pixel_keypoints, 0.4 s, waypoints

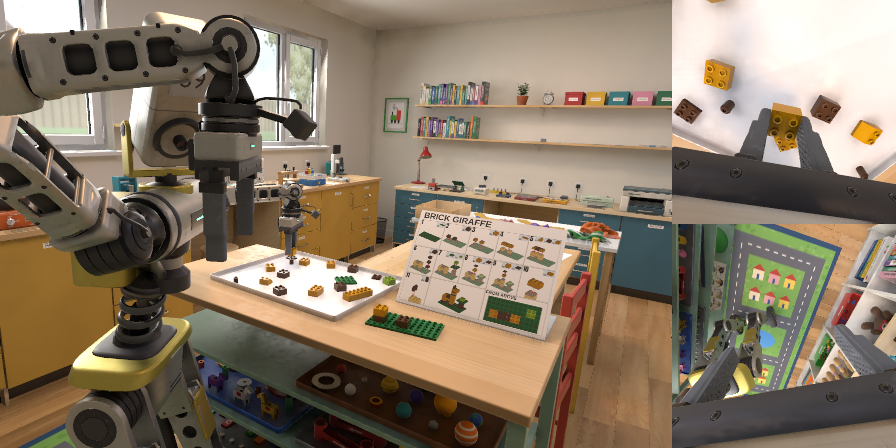R -122 15 532, -4 98 21, -5 21 -98, 110. L -159 90 1587, -4 98 22, -29 20 -94, 31. Base. Camera 514, 4 -98 -21

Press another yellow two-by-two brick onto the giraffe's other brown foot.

R395363500 L480495424477549434480547416 B500500500
